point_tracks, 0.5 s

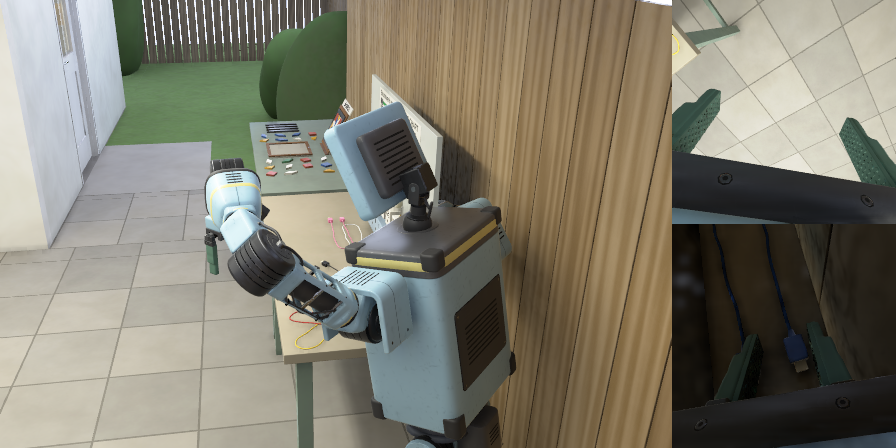R 326 48 2641, -6 37 93, 99 -7 9, 42. L -239 81 1531, 0 91 41, -59 33 -74, 110. Base. Camera 1160, 0 -91 -41
0: (421.8, 223.8, 2.530)
1: (408.9, 235.5, 2.639)
2: (424.0, 234.3, 2.644)
10: (229.0, 210.4, 1.482)
11: (211.7, 268.6, 1.483)
12: (251.4, 248.1, 1.579)
base: (0.000, 0.000, 0.000)

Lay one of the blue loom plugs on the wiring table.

0: (422.2, 229.9, 2.536)
1: (409.7, 240.9, 2.646)
2: (424.8, 239.8, 2.650)
10: (228.9, 210.4, 1.482)
11: (211.6, 268.6, 1.483)
12: (251.3, 248.1, 1.579)
